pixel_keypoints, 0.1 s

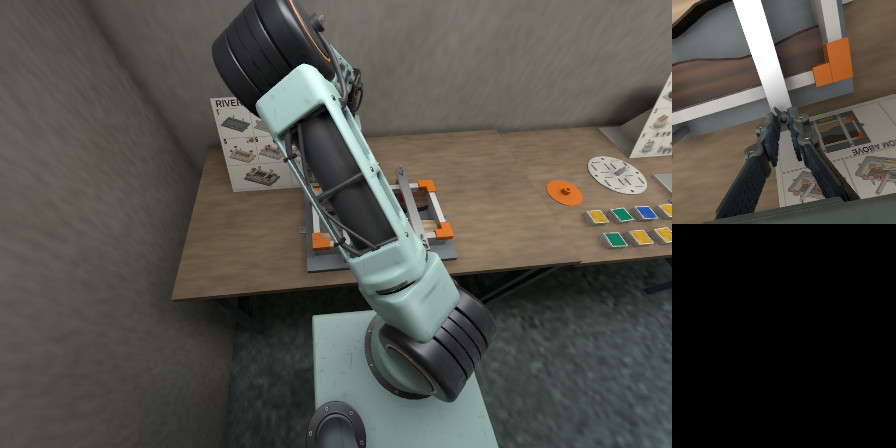R 15 -163 800, 0 53 85, -100 6 -4, 14. Base. Head -5 58. Camera 1552, 0 -53 -85

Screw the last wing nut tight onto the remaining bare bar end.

R504376501515421502492423500 B500500500
